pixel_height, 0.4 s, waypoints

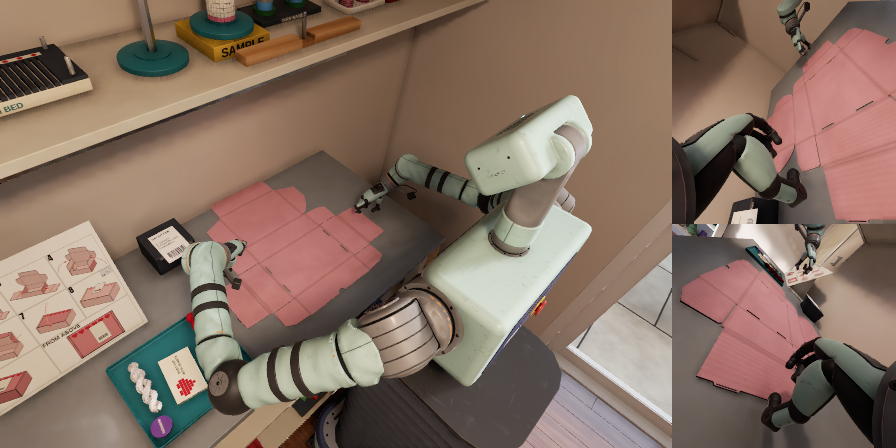R 203 986 974, -15 99 -6, -92 -16 -37, 25, tips 13 13 90, 13 65 92, 5 37 62. L -172 897 666, -7 98 17, -36 14 -92, 25, tips 13 -13 90, 13 -65 91, 5 -37 63. Base. Camera 1017, 8 73 68, 99 -10 0

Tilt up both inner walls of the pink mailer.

R364212031500500500501t500500500i500500500m500500500 L237279101497508487501t500500500i500500500m500500499 B500500500
